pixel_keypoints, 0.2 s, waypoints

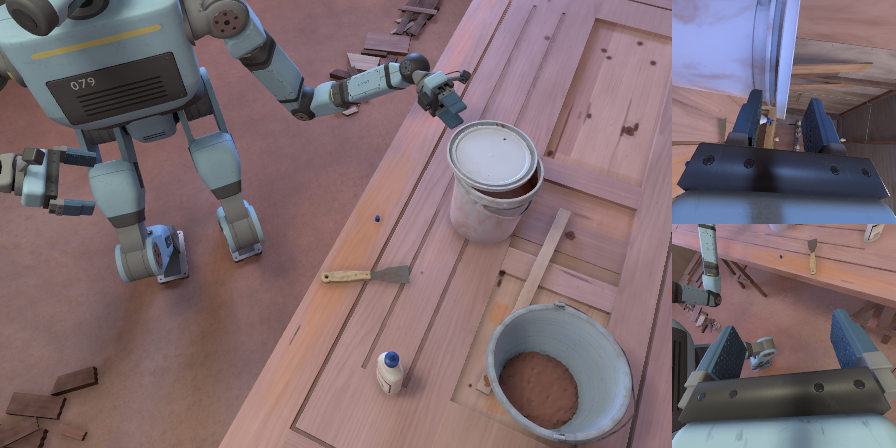R -460 -76 1040, 87 8 49, 16 89 -43, 94. L 288 -261 1346, 52 75 -41, -7 -44 -90, 45. Camera 2025, -3 -54 -84

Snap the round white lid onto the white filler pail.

L584295507616326504613354501
